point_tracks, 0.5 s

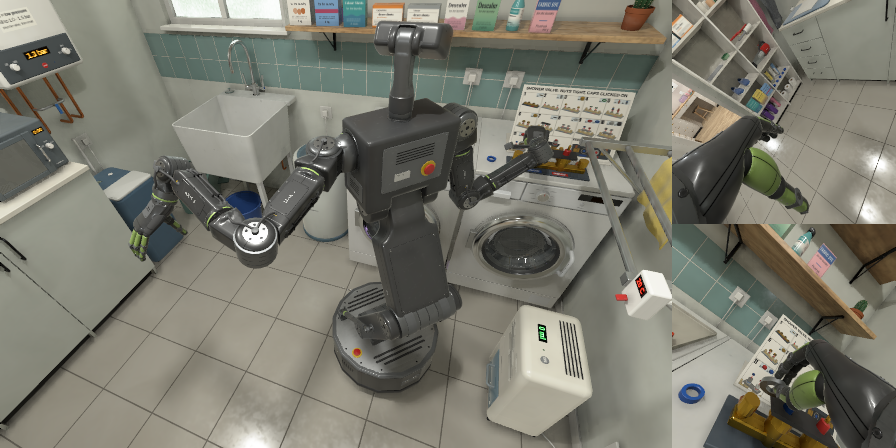R 794 -341 1339, 29 10 95, 22 -97 3, 3, tips 15 39 124, 23 57 125, 6 57 125, -10 43 56, -22 41 51. L -478 48 887, 6 72 69, 80 -45 40, 96, tips 15 12 123, 21 -106 124, 4 -106 125, -13 -107 122, -28 -104 102. Base. Camera 1700, -5 -73 -68
0: (534.3, 130.2, 1.224)
1: (525.2, 143.6, 1.338)
2: (526.3, 138.3, 1.339)
3: (0.015, 0.039, 0.124)
4: (0.023, 0.057, 0.125)
5: (0.006, 0.057, 0.125)
6: (-0.010, 0.043, 0.056)
7: (-0.022, 0.041, 0.051)
10: (141.1, 207.7, 0.804)
11: (182.5, 230.9, 0.910)
12: (139.8, 250.8, 0.863)
13: (0.015, 0.012, 0.123)
14: (0.021, -0.106, 0.124)
15: (0.004, -0.106, 0.125)
16: (-0.013, -0.107, 0.122)
17: (-0.028, -0.104, 0.102)
base: (0.000, 0.000, 0.000)

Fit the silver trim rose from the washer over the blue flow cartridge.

0: (529.6, 137.1, 1.230)
1: (526.4, 142.1, 1.338)
2: (528.0, 137.2, 1.333)
3: (0.017, 0.055, 0.118)
4: (0.022, 0.049, 0.122)
5: (0.006, 0.050, 0.122)
7: (-0.021, 0.041, 0.052)
